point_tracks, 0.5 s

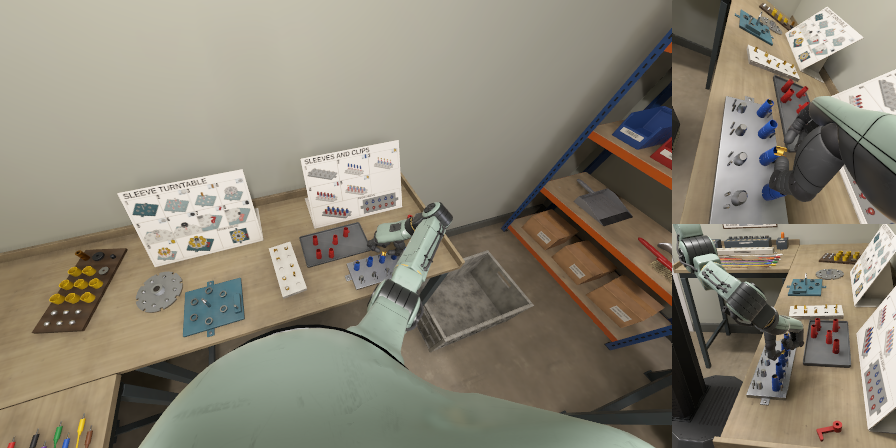R 181 107 960, -1 61 79, -97 -20 14, 13, tips 22 34 129, 23 79 131, 8 53 90, -13 48 80. Base. Head -17 52. Camera 884, 0 -62 -79
0: (388.4, 232.9, 0.865)
1: (387.0, 252.2, 0.957)
2: (378.5, 250.3, 0.962)
3: (0.022, 0.034, 0.129)
4: (0.023, 0.079, 0.131)
5: (0.008, 0.053, 0.090)
6: (-0.013, 0.048, 0.080)
base: (0.000, 0.000, 0.000)
head: (-0.298, 0.908)

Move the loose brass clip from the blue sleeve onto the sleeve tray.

0: (388.1, 234.6, 0.873)
1: (386.7, 253.6, 0.966)
2: (378.3, 251.7, 0.970)
3: (0.022, 0.035, 0.129)
4: (0.023, 0.078, 0.131)
